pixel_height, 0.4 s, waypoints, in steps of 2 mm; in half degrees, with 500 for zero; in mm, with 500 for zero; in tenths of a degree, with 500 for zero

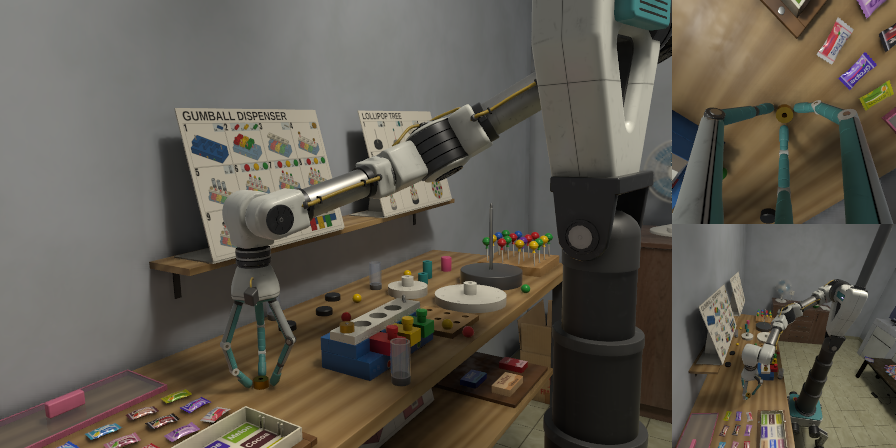R -148 418 928, 0 100 0, -90 0 44, 36, tips 0 -25 199, 21 12 200, -21 12 200. Base. Camera 1235, -1 16 99, 100 4 0

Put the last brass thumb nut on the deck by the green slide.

R260378407500501500473t500513497i483490495m517491495 B500500500
